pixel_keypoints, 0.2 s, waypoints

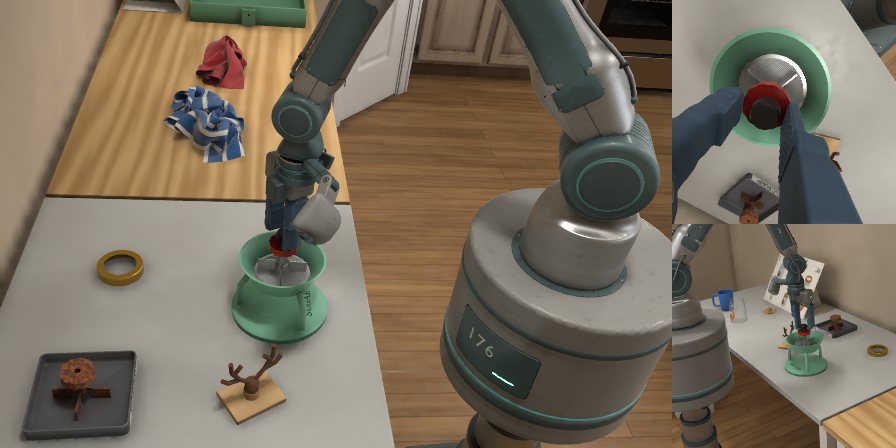R -77 27 1171, -11 78 61, 55 56 -62, 40. Base. Camera 920, 10 -79 -61

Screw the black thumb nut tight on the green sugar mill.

R463433506441511497474528515
